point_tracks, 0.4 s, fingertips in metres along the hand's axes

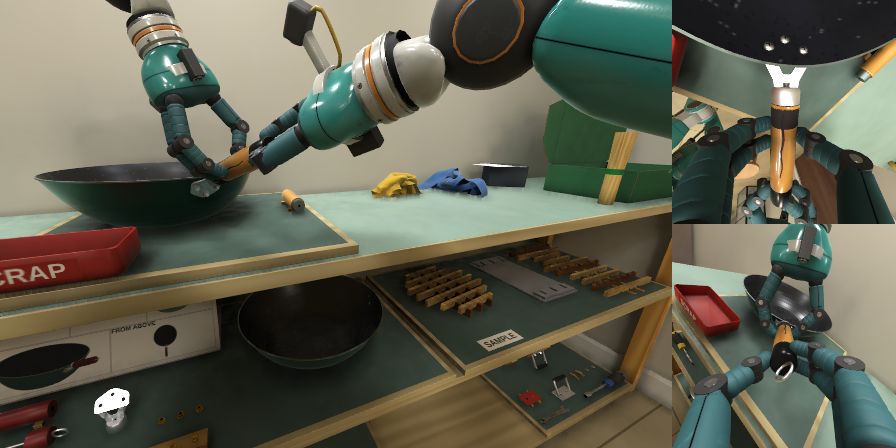R -79 -89 317, -75 14 65, 40 -68 61, 18, tips 0 -20 145, 12 14 146, -12 16 146. L -152 -83 376, 39 87 29, 54 -47 70, 21, tips 0 19 145, 12 -19 146, -12 -19 146. Base. Camera 942, 0 -95 -30
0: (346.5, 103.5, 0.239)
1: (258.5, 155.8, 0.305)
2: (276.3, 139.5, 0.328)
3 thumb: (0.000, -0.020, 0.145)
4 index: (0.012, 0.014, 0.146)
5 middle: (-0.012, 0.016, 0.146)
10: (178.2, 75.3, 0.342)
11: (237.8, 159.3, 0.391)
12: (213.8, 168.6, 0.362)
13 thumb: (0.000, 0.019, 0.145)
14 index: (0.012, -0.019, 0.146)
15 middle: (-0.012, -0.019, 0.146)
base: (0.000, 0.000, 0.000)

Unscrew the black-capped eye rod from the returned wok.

0: (351.7, 104.0, 0.240)
1: (274.6, 157.6, 0.319)
2: (271.4, 138.6, 0.320)
3 thumb: (0.000, 0.016, 0.123)
4 index: (0.012, -0.013, 0.132)
5 middle: (-0.012, -0.013, 0.131)
10: (176.5, 74.4, 0.341)
11: (232.2, 160.4, 0.384)
12: (216.7, 166.3, 0.366)
13 thumb: (0.000, -0.018, 0.123)
14 index: (0.012, 0.010, 0.133)
15 middle: (-0.012, 0.010, 0.133)
